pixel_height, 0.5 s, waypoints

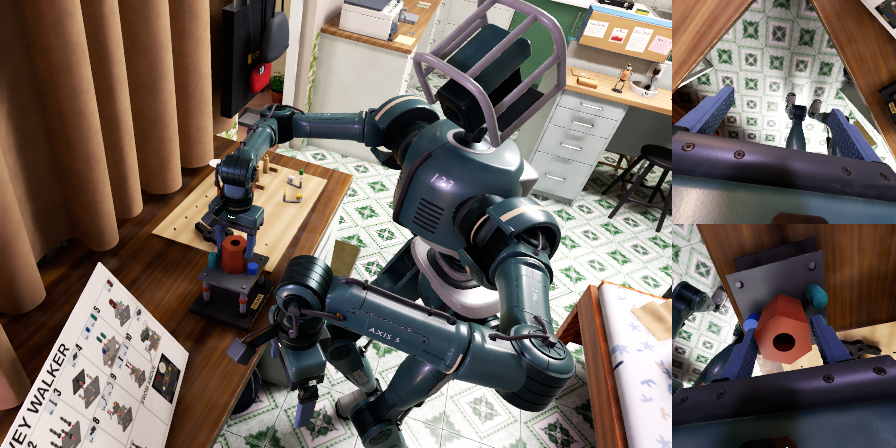R -120 757 828, 0 100 -1, -96 0 29, 61. L 25 639 414, 0 100 0, -37 0 93, 110. Base. Camera 930, 9 62 78, 99 -15 0

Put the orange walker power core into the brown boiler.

R234240192500500500498 L289382292 B500500500
